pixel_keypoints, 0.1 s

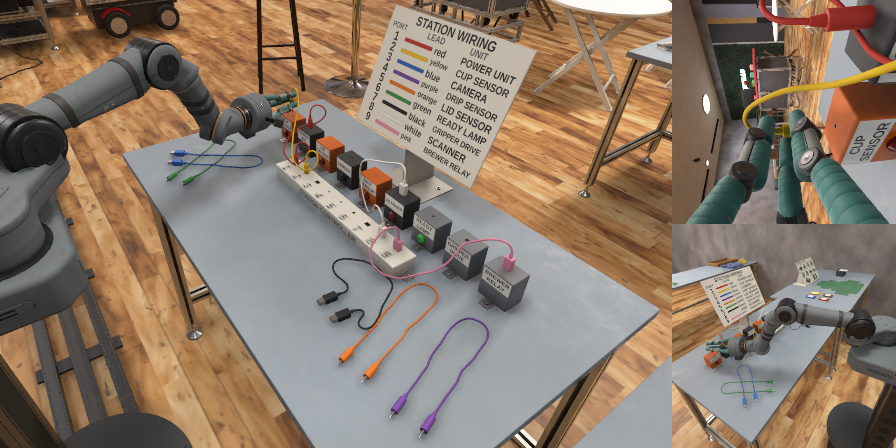R -132 -361 1368, 55 -41 73, 49 86 12, 17. Base. Camera 694, 0 -78 -62

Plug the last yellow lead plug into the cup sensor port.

R427330502453311503456321501
